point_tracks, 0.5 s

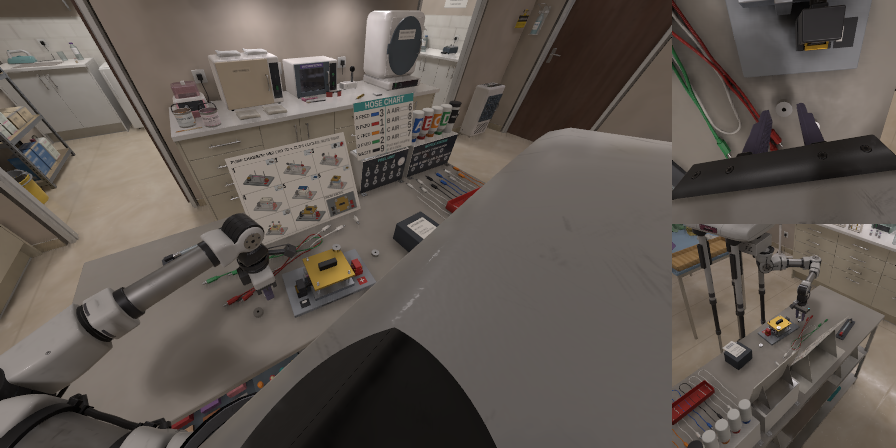R -190 179 616, 0 72 69, 54 59 -61, 36. Base. Camera 595, 0 -72 -69
0: (254.8, 261.9, 0.533)
1: (262.3, 280.5, 0.633)
2: (269.4, 296.0, 0.599)
base: (0.000, 0.000, 0.000)

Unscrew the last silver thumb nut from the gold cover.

0: (267.4, 224.1, 0.481)
1: (284.4, 250.5, 0.583)
2: (270.1, 266.2, 0.548)
